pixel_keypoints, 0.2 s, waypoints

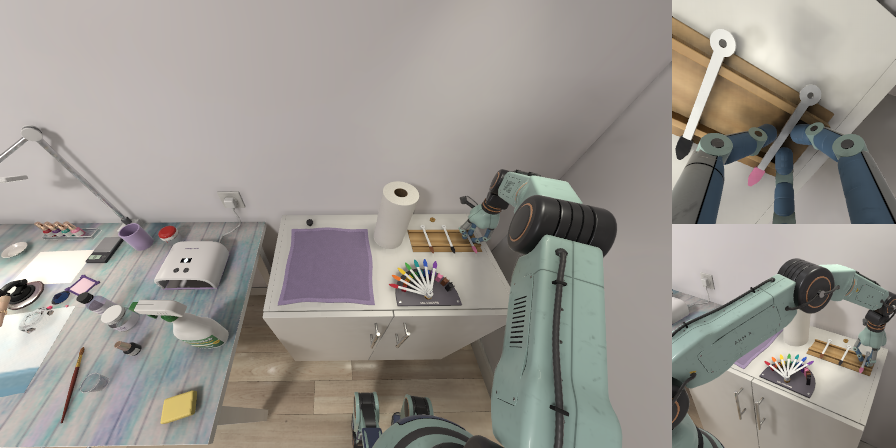R 508 45 849, 1 65 76, 100 -2 1, 17, tips 0 -17 147, 14 8 147, -14 9 146. Base. Camera 697, 0 -65 -76

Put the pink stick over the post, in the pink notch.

R648484501628516501636516501t500503500i498498500m502498500 B500500500
